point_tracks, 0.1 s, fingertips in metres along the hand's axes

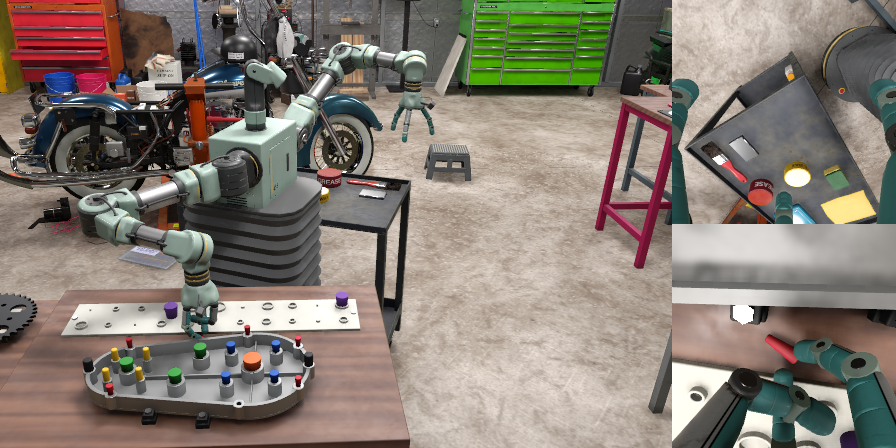R -330 273 1511, 2 91 41, -96 -10 27, 27, tips 0 28 102, 16 9 147, -16 9 148. L 264 -328 2147, -2 91 42, -33 40 -86, 142, tips 0 82 147, 71 -41 147, -71 -41 147. Base. Camera 1909, 1 -91 -42
0: (198.2, 290.3, 1.462)
1: (212.2, 333.1, 1.505)
2: (195.3, 330.3, 1.518)
3 thumb: (0.000, 0.028, 0.102)
4 index: (0.016, 0.009, 0.147)
5 middle: (-0.016, 0.009, 0.148)
10: (411.3, 97.8, 2.097)
11: (403.7, 137.4, 2.078)
12: (413.8, 125.4, 2.217)
13 thumb: (0.000, 0.082, 0.147)
14 index: (0.071, -0.041, 0.147)
15 middle: (-0.071, -0.041, 0.147)
base: (0.000, 0.000, 0.000)

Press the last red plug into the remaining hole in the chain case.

0: (189.7, 288.9, 1.469)
1: (211.5, 330.8, 1.502)
2: (195.2, 330.9, 1.519)
5 middle: (-0.018, 0.010, 0.148)
10: (411.5, 97.7, 2.096)
11: (403.9, 137.3, 2.077)
12: (414.0, 125.3, 2.216)
